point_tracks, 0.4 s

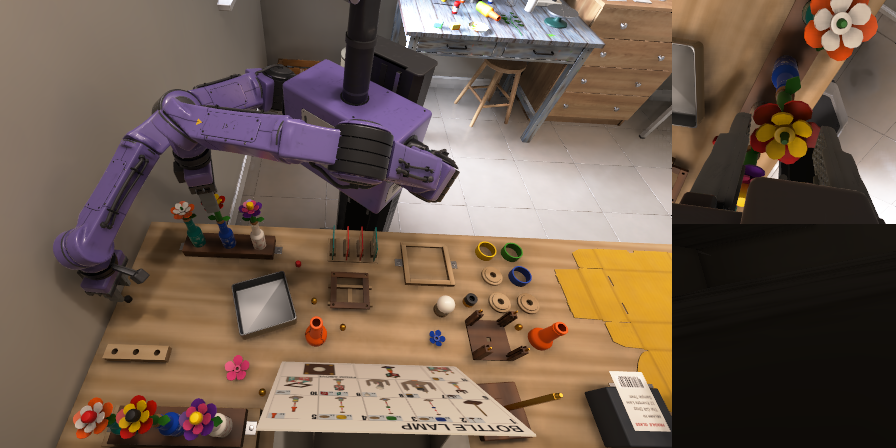R -529 161 797, -21 56 80, 2 -82 58, 31. L -292 -60 761, -5 58 82, -29 -79 54, 49. Base. Camera 833, 5 -58 -81
0: (100.8, 266.6, 0.701)
1: (114.4, 298.9, 0.782)
2: (122.8, 279.3, 0.812)
10: (194.8, 159.4, 0.663)
11: (208.9, 186.4, 0.779)
12: (211.4, 208.4, 0.742)
base: (0.000, 0.000, 0.000)

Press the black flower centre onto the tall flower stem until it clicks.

0: (100.8, 266.5, 0.701)
1: (114.4, 298.8, 0.782)
2: (122.8, 279.3, 0.812)
10: (222.5, 156.6, 0.638)
11: (233.1, 187.1, 0.750)
12: (236.1, 205.2, 0.721)
